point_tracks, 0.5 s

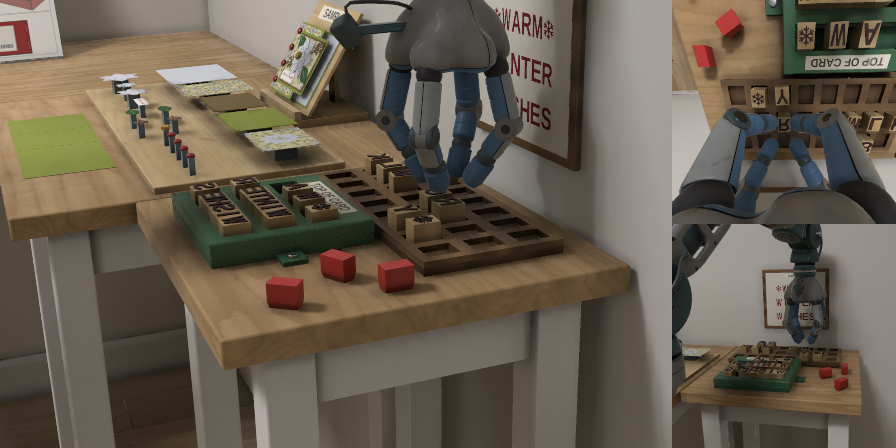R 105 -54 973, 4 94 33, 44 -31 84, 29, tips 0 -24 157, 24 0 158, 0 24 158, -24 0 158. Base. Camera 337, -4 -94 -33
0: (446.4, 36.6, 0.934)
1: (437.7, 172.5, 0.952)
2: (456.1, 158.8, 0.993)
3: (0.000, -0.024, 0.157)
4: (0.024, 0.000, 0.158)
5: (0.000, 0.024, 0.158)
6: (-0.024, 0.000, 0.158)
base: (0.000, 0.000, 0.000)

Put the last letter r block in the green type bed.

0: (445.8, 57.4, 0.941)
1: (436.9, 192.0, 0.959)
2: (455.8, 177.5, 1.000)
3: (0.000, -0.024, 0.158)
base: (0.000, 0.000, -0.001)
